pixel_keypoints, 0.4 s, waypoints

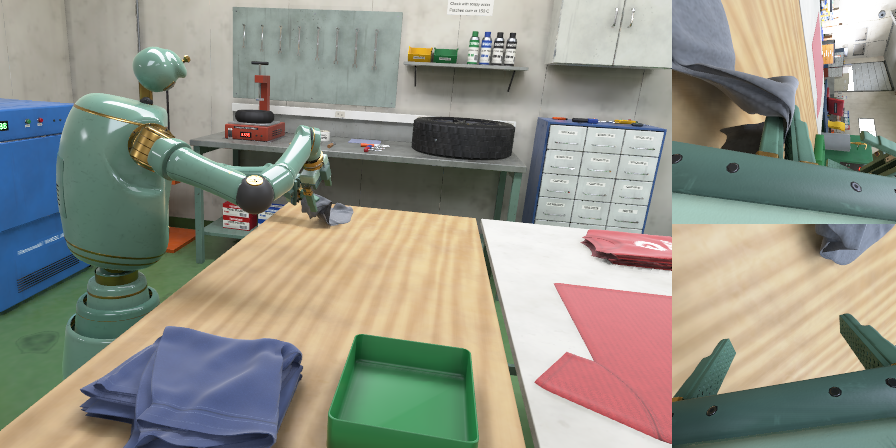R -47 -90 1613, 17 70 69, 36 -70 62, 110. L -73 -83 1841, 79 46 -40, 8 -72 -69, 4. Base. Camera 525, 5 -96 -28

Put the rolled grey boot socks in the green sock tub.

R476410500 L453442499480462503480464500 B500500500
